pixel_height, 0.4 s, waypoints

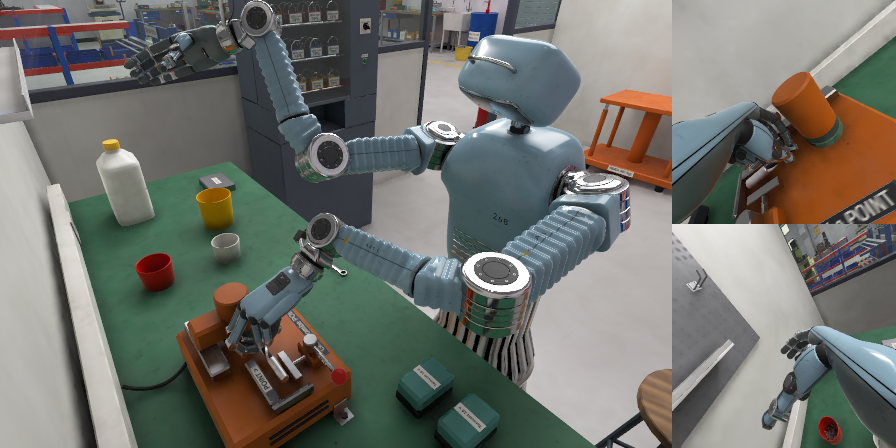R -380 143 836, -57 35 -74, -76 13 64, 108, tips 16 23 126, 25 155 127, 7 155 127, -11 156 122, -28 156 103. L -157 579 516, 0 100 0, 82 0 57, 9, tips 17 -76 126, 26 -102 127, 6 -101 127, -10 -64 57, -22 -62 51. Camera 702, -1 53 85, 100 2 0

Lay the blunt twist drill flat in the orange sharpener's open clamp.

R147066559 L259345107499501500491t502487495i498508498m500508497r500500501l502499499
